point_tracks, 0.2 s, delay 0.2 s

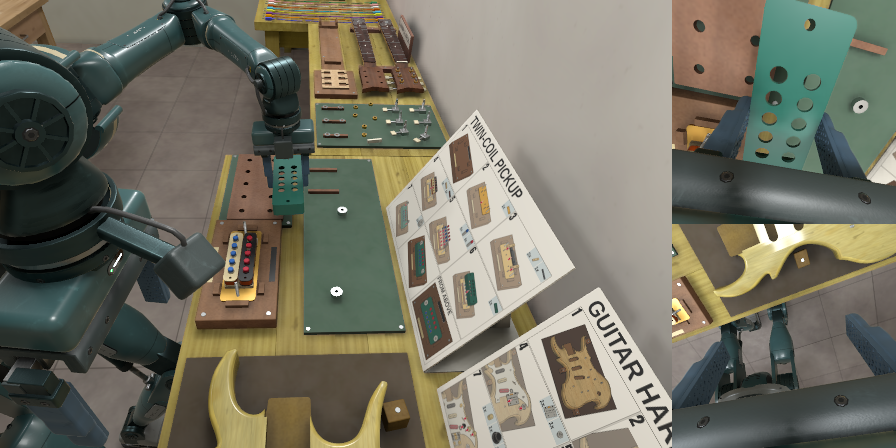R -163 99 334, -5 73 68, -7 68 -73, 110. L -96 -88 858, 1 75 66, 100 -6 6, 58. Base. Camera 1471, 5 -73 -68
0: (67.1, 242.1, 0.252)
1: (156.3, 285.2, 0.382)
2: (82.4, 438.1, 0.286)
10: (281.8, 124.7, 0.779)
11: (306.6, 177.9, 0.861)
12: (267.4, 179.8, 0.856)
base: (0.000, 0.000, 0.000)

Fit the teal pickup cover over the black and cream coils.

0: (67.1, 242.2, 0.252)
1: (156.4, 285.2, 0.381)
2: (82.6, 438.3, 0.286)
10: (254.1, 153.9, 0.705)
11: (281.1, 209.1, 0.789)
12: (239.6, 209.9, 0.784)
